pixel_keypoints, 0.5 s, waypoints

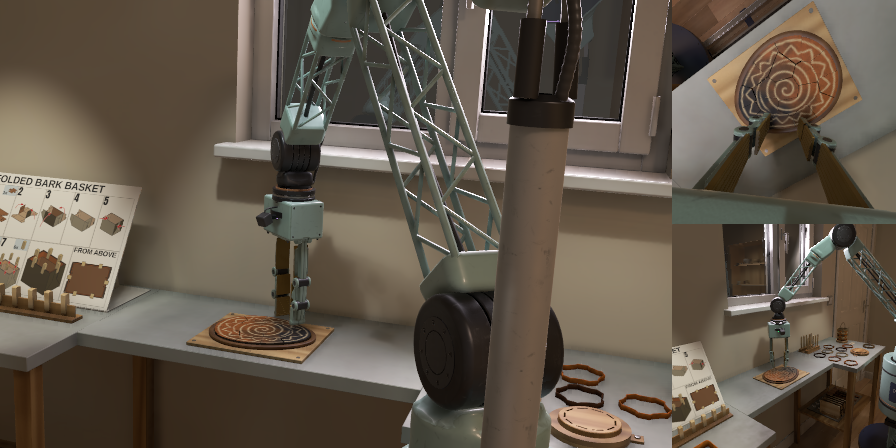R -99 181 1703, -5 98 20, -53 -20 83, 56. Base. Camera 586, 5 -98 -21

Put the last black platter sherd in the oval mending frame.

R450501470459594466438577476 B500500500
